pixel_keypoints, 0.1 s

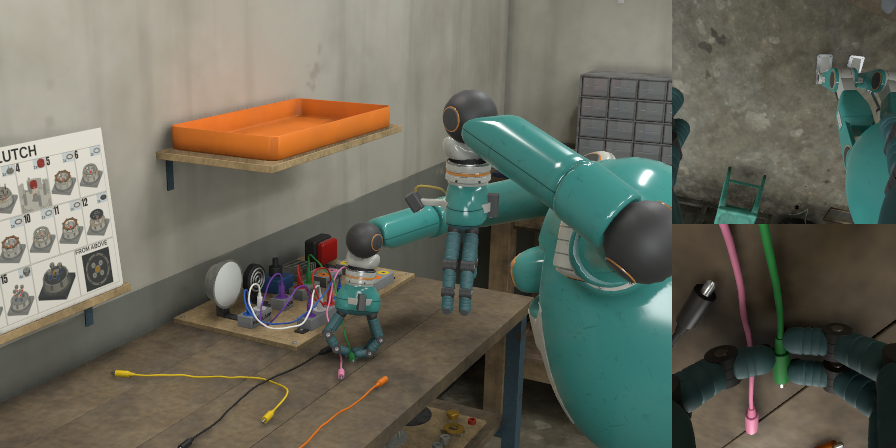R 32 264 1883, -10 99 8, 98 9 16, 5, tips 0 -14 129, 12 7 130, -12 9 131. L 177 85 1311, 0 96 26, 26 -25 93, 126, tips 0 75 145, 12 -74 147, -12 -74 147. Base. Camera 752, 0 -96 -26

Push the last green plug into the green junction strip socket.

R521604499510693500520693499t500504498i500498499m500496499 L629465500 B500500500
